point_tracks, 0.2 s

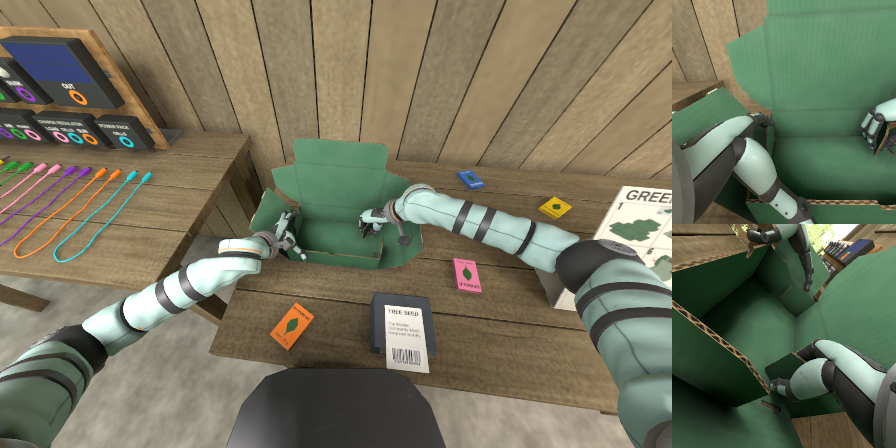R 96 23 667, -1 54 84, -90 -37 23, 0, tips 16 37 104, 18 47 105, 3 43 104. L -85 34 599, 64 30 71, 26 78 -57, 81, tips 12 31 88, 18 -110 90, 6 -116 87. Base. Head 0 44. Camera 558, 0 -61 -79
0: (373.5, 206.5, 0.566)
1: (370.5, 232.2, 0.665)
2: (364.2, 229.6, 0.669)
3: (0.016, 0.037, 0.104)
4: (0.018, 0.047, 0.105)
5: (0.003, 0.043, 0.104)
10: (264.6, 222.0, 0.514)
11: (306.9, 251.7, 0.570)
12: (300.1, 221.0, 0.627)
13: (0.012, 0.031, 0.088)
14: (0.018, -0.110, 0.090)
15: (0.006, -0.116, 0.087)
base: (0.000, 0.000, 0.000)
head: (0.001, 0.766)

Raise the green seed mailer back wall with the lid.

0: (373.0, 209.2, 0.576)
1: (370.4, 234.4, 0.673)
2: (364.2, 231.9, 0.678)
3: (0.016, 0.056, 0.095)
4: (0.017, 0.033, 0.100)
5: (0.004, 0.037, 0.102)
10: (270.3, 224.3, 0.521)
11: (312.3, 252.5, 0.577)
12: (303.4, 223.2, 0.636)
13: (0.013, 0.031, 0.089)
15: (0.000, -0.092, 0.099)
